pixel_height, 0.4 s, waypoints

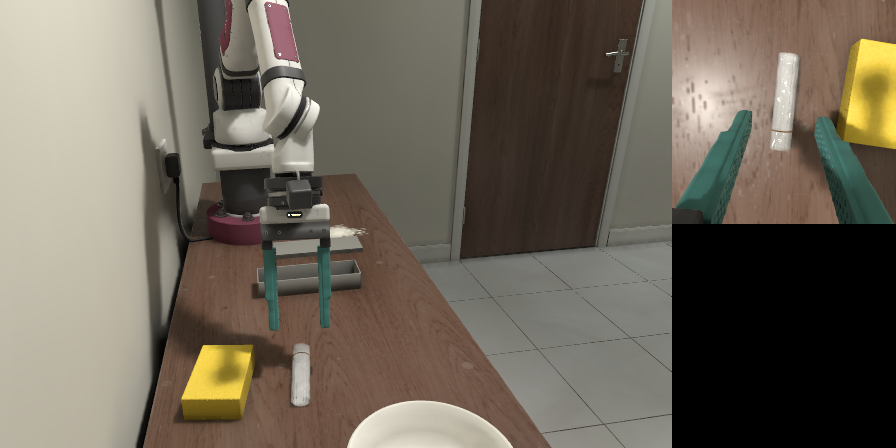R -49 346 541, 2 95 -32, -100 0 -6, 50. Camera 420, -1 38 93, 100 1 0

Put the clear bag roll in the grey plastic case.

R300334034500501500500
